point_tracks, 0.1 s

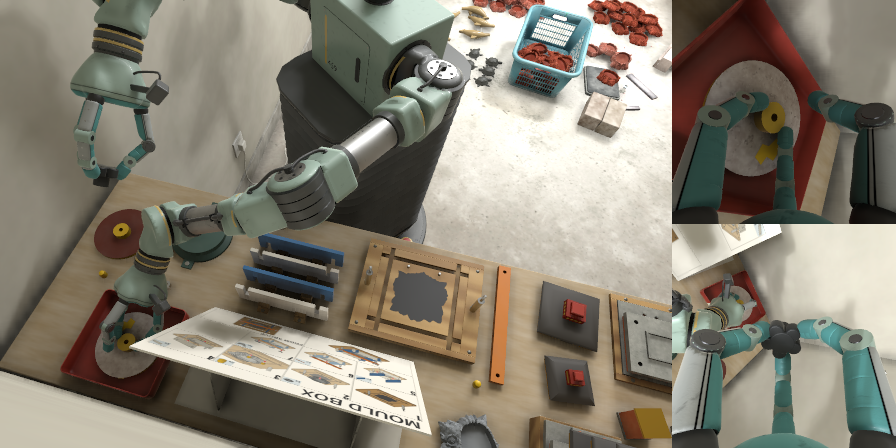R -326 -78 583, -22 96 15, -83 -10 -55, 30, tips 0 -22 145, 21 11 145, -21 11 145. L -406 220 802, -38 92 11, -23 2 -97, 43, tips 0 35 146, 24 -12 149, -24 -12 149. Base. Camera 856, 3 -50 -86
0: (112.8, 79.0, 0.565)
1: (120.9, 169.8, 0.597)
2: (79.9, 163.5, 0.569)
3: (0.000, -0.022, 0.145)
4: (0.021, 0.011, 0.145)
5: (-0.021, 0.011, 0.145)
10: (143.4, 281.2, 0.789)
11: (110.4, 342.7, 0.772)
12: (134.1, 333.2, 0.833)
13: (0.000, 0.035, 0.146)
14: (0.024, -0.012, 0.149)
15: (-0.024, -0.012, 0.149)
base: (0.000, 0.000, 0.000)

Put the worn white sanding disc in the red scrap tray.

0: (113.0, 78.8, 0.565)
1: (115.3, 168.7, 0.593)
2: (86.3, 164.3, 0.573)
3: (0.000, 0.004, 0.131)
4: (-0.014, -0.010, 0.119)
5: (0.013, -0.010, 0.118)
10: (135.9, 268.2, 0.759)
11: (98.3, 331.9, 0.738)
12: (127.7, 321.8, 0.808)
13: (0.000, 0.040, 0.146)
14: (0.029, -0.015, 0.148)
15: (-0.029, -0.015, 0.148)
